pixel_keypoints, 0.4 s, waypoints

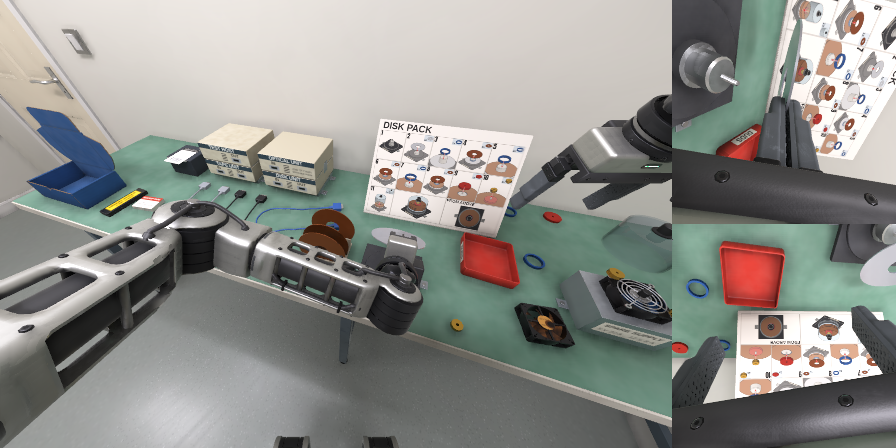R 350 -37 355, 0 45 89, -100 0 0, 110. L 135 50 492, 28 -27 92, 15 -94 -32, 1. Base. Head 0 46. Camera 535, 0 -70 -72

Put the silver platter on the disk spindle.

R813375500 L546648590555571522554577527 B500500500
